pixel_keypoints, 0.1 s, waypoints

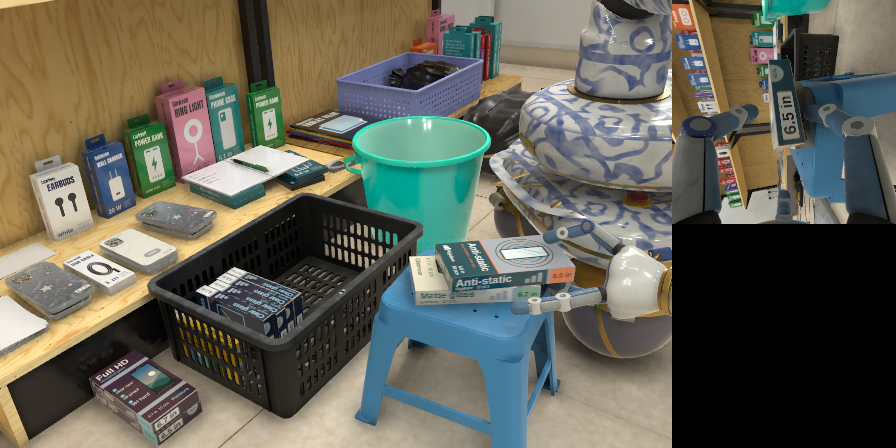R 292 61 830, -70 -12 70, -18 98 -2, 109, tips 0 -41 146, 32 17 147, -96 55 128. Camera 709, -6 -88 -47

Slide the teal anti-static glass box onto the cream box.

R809588501724498501709630501t500501500i499500500m500500500
